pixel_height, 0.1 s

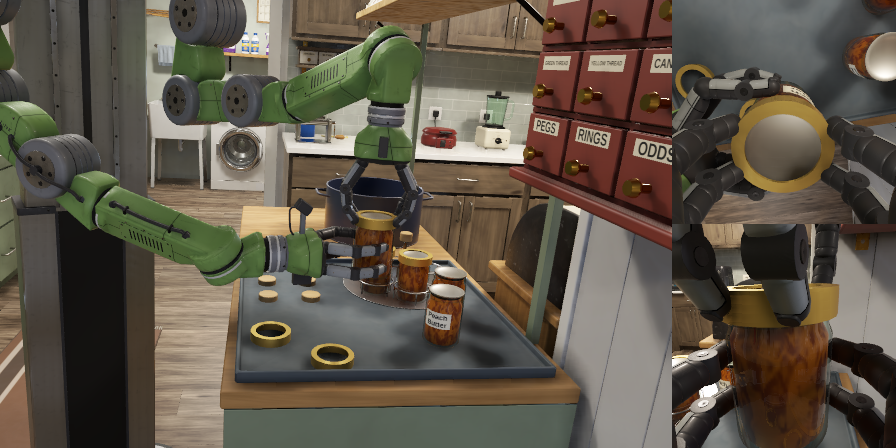R 80 294 906, 96 0 27, 27 -1 -96, 60, tips 18 -40 147, 18 36 146, -18 36 146, -18 -40 146. L 83 231 908, -1 100 0, 100 1 -8, 56, tips 19 35 146, 18 -37 146, -18 -35 146, -18 34 146. Base. Camera 485, 2 27 96, 100 -7 0

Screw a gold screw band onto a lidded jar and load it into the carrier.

R370251190500500500485t500528493i500462487m500462487r500539488 L376213255500547500485t500474492i504539487m504538486r504463487 B500500500
